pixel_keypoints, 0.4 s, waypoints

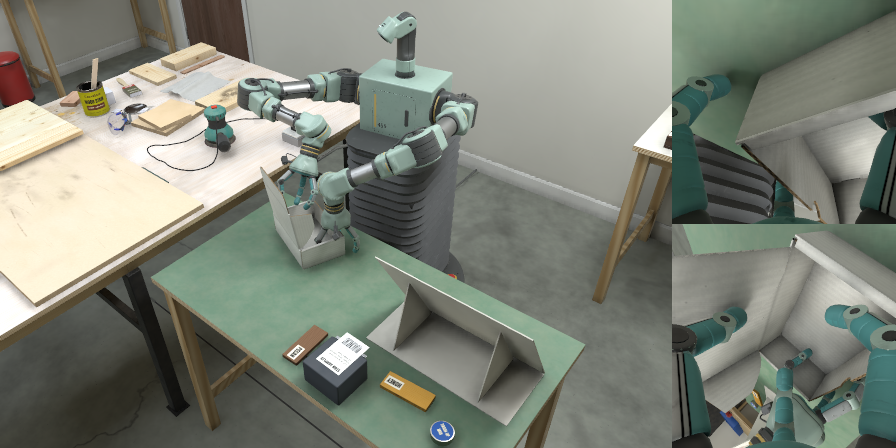R -131 -73 1886, -29 95 9, 87 23 44, 79, tips 0 -46 147, 43 25 147, -42 25 146. L 8 61 1890, 8 73 68, -86 40 -32, 104, tips 0 61 146, 52 -30 147, -52 -30 147. Base. Camera 1236, -4 -79 -62

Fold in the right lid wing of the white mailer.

R464420492435465490466481492t500495500i501500500m500500500 L497494505485547507520518505t500511500i500500500m500500500 B500500500
